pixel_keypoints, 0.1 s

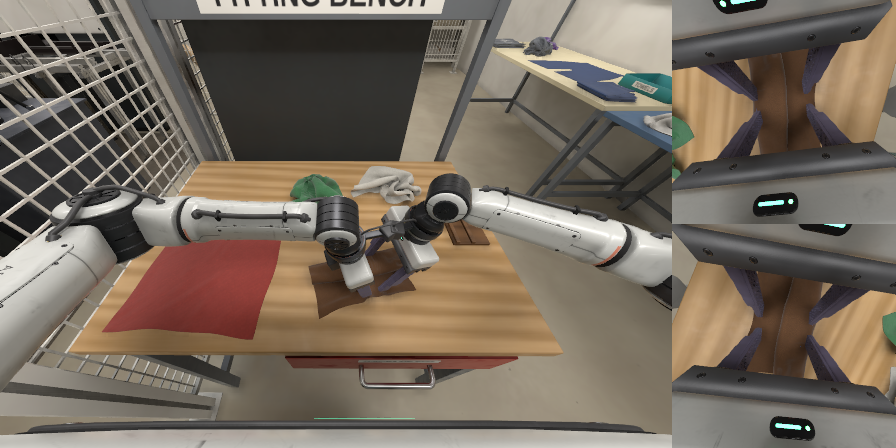R 101 110 549, -29 58 76, -28 -81 51, 82. L 56 121 539, 21 48 85, 28 81 -52, 83. Base. Head 0 49. Camera 1368, 0 -66 -75

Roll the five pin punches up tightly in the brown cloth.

R566526490550597486532536495 L515545491529601495516546489 B500500500 E500500
